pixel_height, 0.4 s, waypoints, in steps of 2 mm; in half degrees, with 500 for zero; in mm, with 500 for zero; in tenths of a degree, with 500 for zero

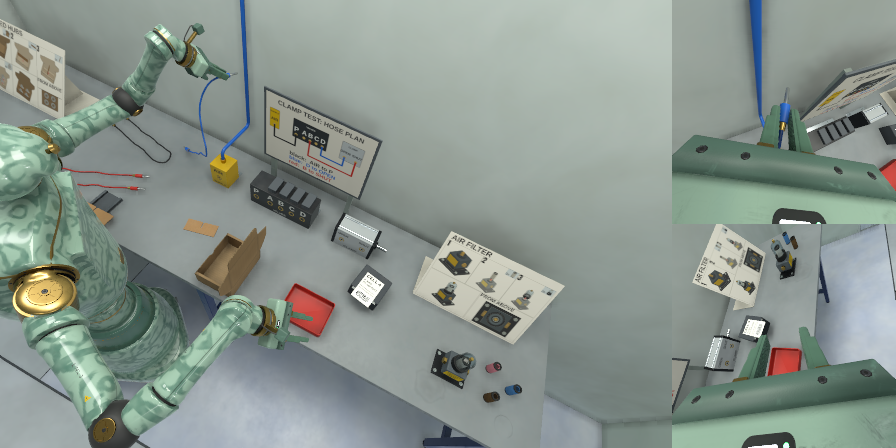R 74 888 252, 80 60 8, -13 30 -95, 42. L -254 732 1035, 66 63 42, 54 0 -84, 13. Base. Camera 2064, 14 83 54, 99 -17 0

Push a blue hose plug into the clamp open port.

R305328587500500500500 L223074666500500499487 B511466512
